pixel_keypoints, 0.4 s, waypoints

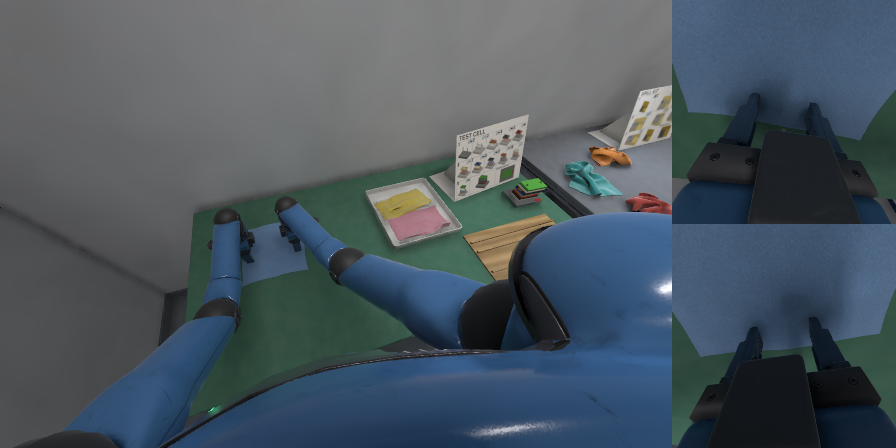R -166 74 929, 0 58 81, -29 -78 55, 62. L -348 116 899, 0 58 81, 29 78 -55, 61. Base. Head -17 54. Camera 1613, 0 -58 -81

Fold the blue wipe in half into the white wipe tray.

R455501503461536506458516499 L403519504 B500500500 E500500
